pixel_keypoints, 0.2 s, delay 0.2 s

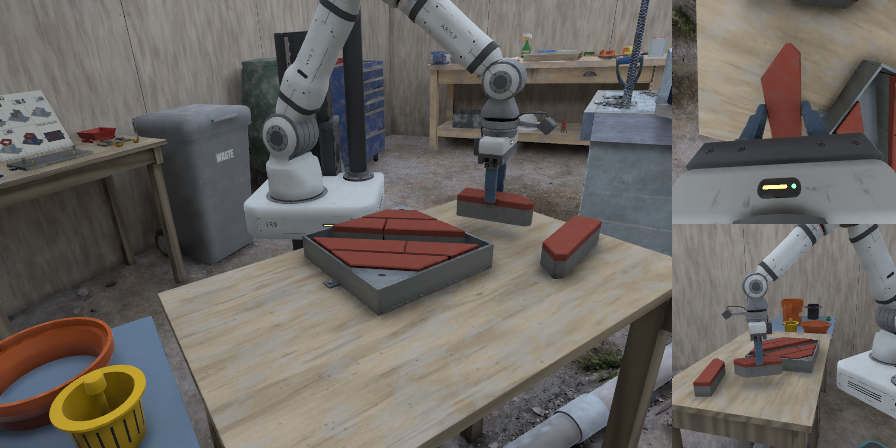R 329 -67 919, 6 91 40, -55 36 -75, 50. Base. Camera 416, -7 -92 -39

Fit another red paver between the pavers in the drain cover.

R649341450648426451641439455
